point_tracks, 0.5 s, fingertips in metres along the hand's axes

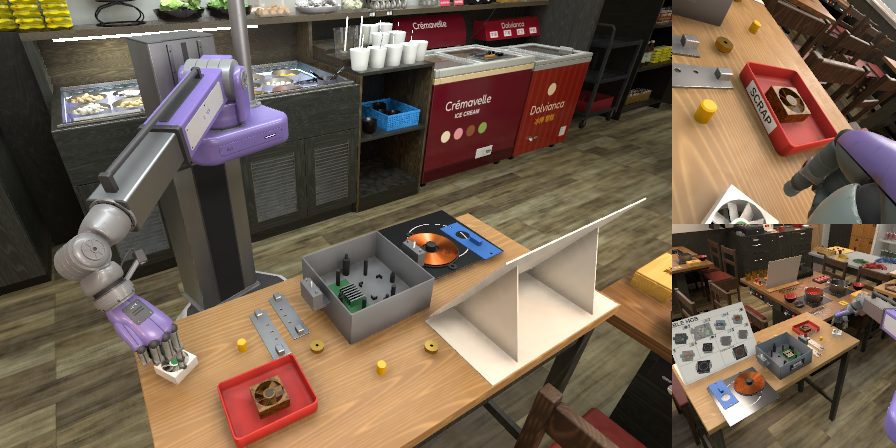R -317 244 753, 0 84 54, 89 24 -39, 41, tips 15 7 122, 15 88 122, 7 37 87, -8 31 79, -18 33 70. Base. Camera 668, 0 -84 -54
0: (148.9, 306.9, 0.688)
1: (153.4, 348.0, 0.764)
2: (177.2, 360.0, 0.741)
3 thumb: (0.015, 0.007, 0.122)
4 index: (0.015, 0.088, 0.122)
5 middle: (0.007, 0.037, 0.087)
6 ring: (-0.008, 0.031, 0.079)
7 little: (-0.018, 0.033, 0.070)
base: (0.000, 0.000, 0.000)

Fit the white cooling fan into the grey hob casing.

0: (151.7, 314.4, 0.699)
1: (155.9, 354.1, 0.775)
2: (179.3, 366.1, 0.752)
3 thumb: (0.015, 0.006, 0.122)
4 index: (0.014, 0.087, 0.123)
6 ring: (-0.009, 0.031, 0.077)
7 little: (-0.017, 0.033, 0.071)
